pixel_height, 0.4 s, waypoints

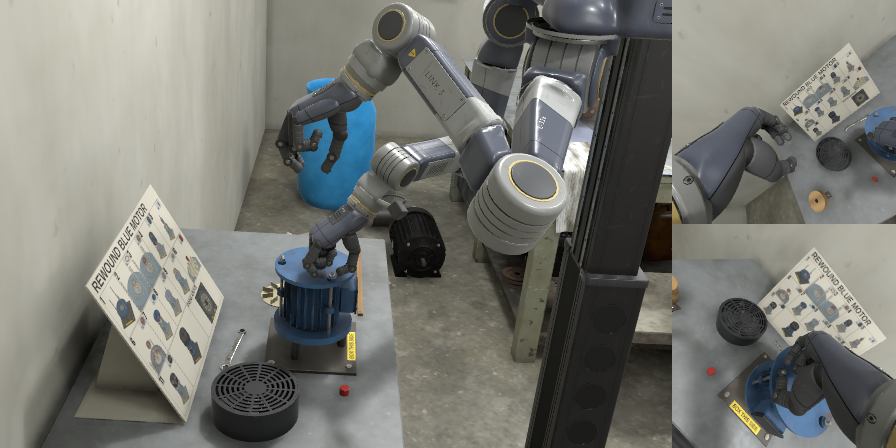R 28 706 1259, 0 100 0, -96 0 -28, 9, tips 17 30 106, 18 64 108, 7 43 74, -10 40 66, -22 40 58. L -12 418 1090, -3 100 -1, 99 2 -12, 26, tips 15 -27 124, 24 -67 125, 7 -67 125, -10 -40 66, -21 -39 59. Base. Camera 898, 2 43 90, 100 -5 0

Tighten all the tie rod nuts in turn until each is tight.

R333252232500501500501t499499500i500500500m500500500r500500500l500499501 L312162481500500500501i500500499m500500500r500500500l500500500 B500500500
